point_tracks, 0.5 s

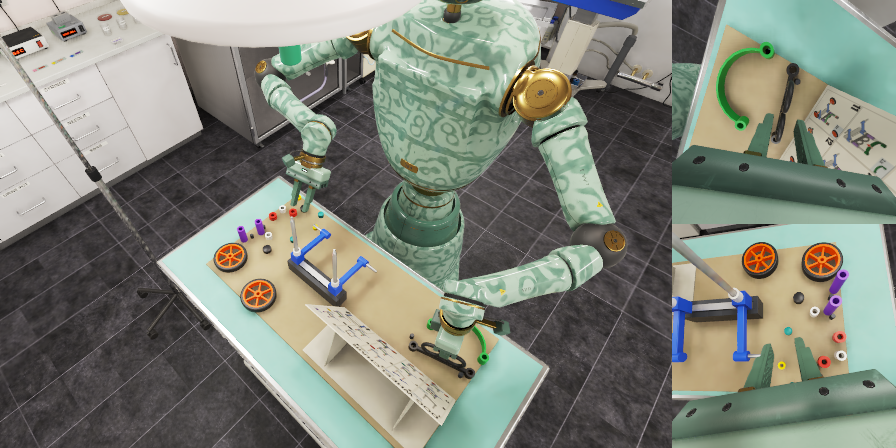R -101 -55 1103, -27 88 40, -84 -42 35, 30. L 249 273 874, 8 65 76, -47 69 -54, 30. Base. Camera 958, -2 -62 -78
0: (309.6, 163.6, 1.056)
1: (306.4, 207.1, 1.094)
2: (292.0, 199.9, 1.112)
10: (455.0, 320.6, 0.783)
11: (443.1, 355.0, 0.861)
12: (450.1, 335.7, 0.888)
base: (0.000, 0.000, 0.000)

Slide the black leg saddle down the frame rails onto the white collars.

0: (309.4, 163.5, 1.056)
1: (306.2, 207.0, 1.095)
2: (291.8, 199.8, 1.113)
10: (453.1, 324.2, 0.796)
11: (441.6, 357.7, 0.874)
12: (448.5, 338.6, 0.901)
